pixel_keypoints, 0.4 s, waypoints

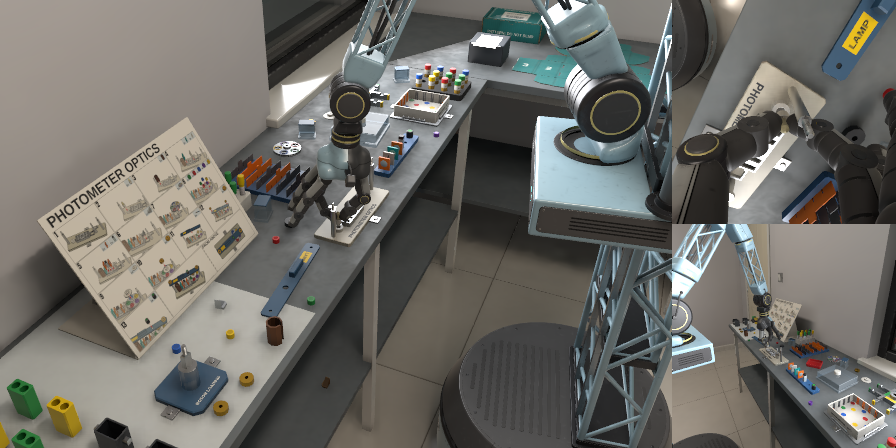R 6 -26 1476, -8 81 58, -99 -1 -12, 2, tips 0 -14 175, 30 100 175, 0 12 178, -30 100 175. Base. Camera 888, -1 -82 -58

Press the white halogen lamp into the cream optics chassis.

R506416503505485503499485503t500523489i500500500m500465480r500500500 B500500500
